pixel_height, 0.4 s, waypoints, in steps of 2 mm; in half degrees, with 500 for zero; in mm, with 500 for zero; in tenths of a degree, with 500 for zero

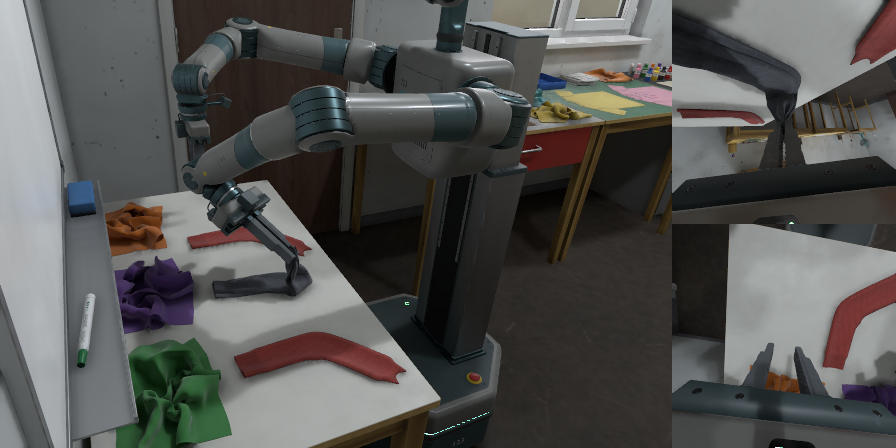R -329 585 1240, 0 100 0, 43 0 -90, 38. L -67 603 924, 76 51 -40, 46 0 89, 5. Base. Camera 1469, 2 49 87, 100 -5 0

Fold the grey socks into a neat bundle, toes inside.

R198178442 L279260424502491503498 B500500500
